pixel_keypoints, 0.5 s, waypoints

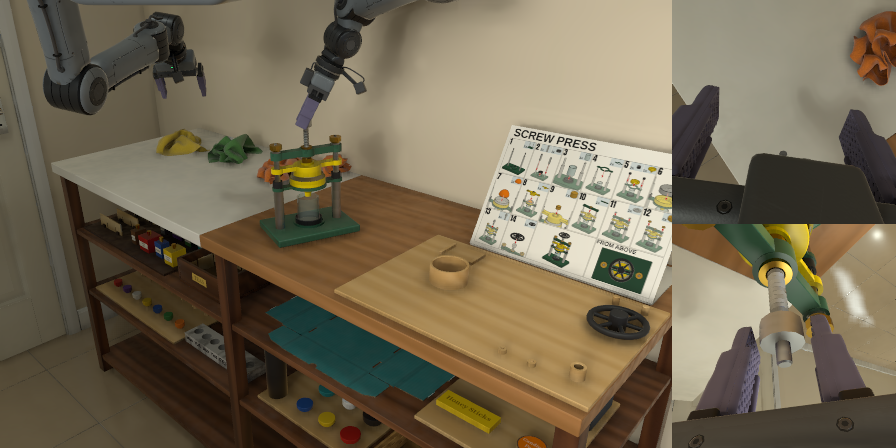R -79 -248 1469, -45 82 35, 1 40 -92, 40. L -408 -357 1650, -1 53 85, 100 -7 5, 94. Base. Camera 648, -2 -92 -40

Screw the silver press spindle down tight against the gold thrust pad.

R467270497469342501468351501 L338250500 B500500500
